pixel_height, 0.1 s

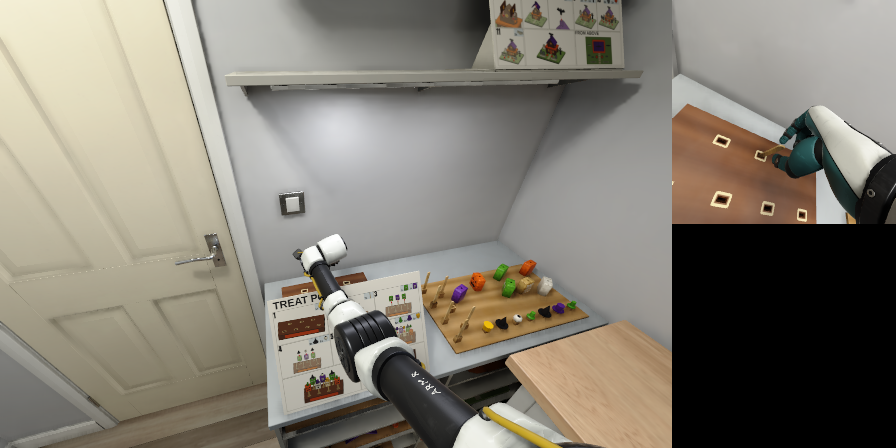R -37 639 662, 0 100 3, -12 -3 99, 9, tips 15 30 125, 15 64 125, 7 44 68, -10 40 61, -22 40 56. Base. Head -23 33. Camera 759, 0 55 84, 100 0 0

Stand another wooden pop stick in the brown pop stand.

R325267137500500500499t500500500i500500499m499501503r500500504l501499503 B500500500
